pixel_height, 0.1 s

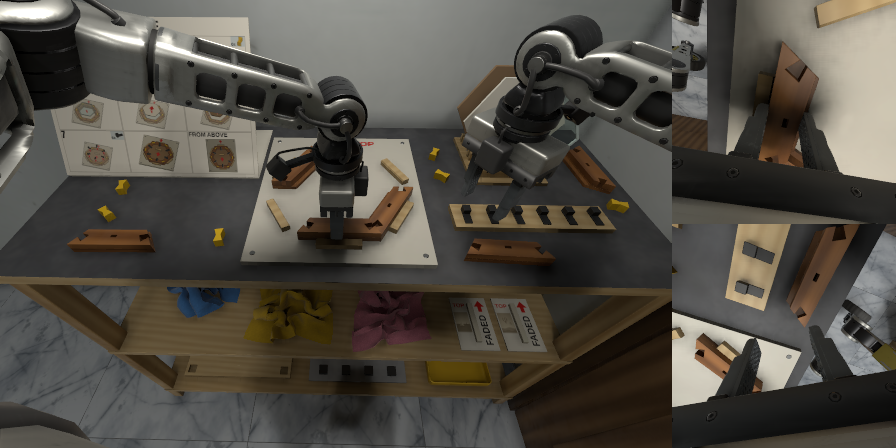R 228 333 348, 0 100 0, 53 0 -85, 52. L 2 400 361, 0 100 0, 2 0 100, 33. Base. Camera 444, 0 75 67, 100 0 0

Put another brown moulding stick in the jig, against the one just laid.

R484199111 L336224039500500500490
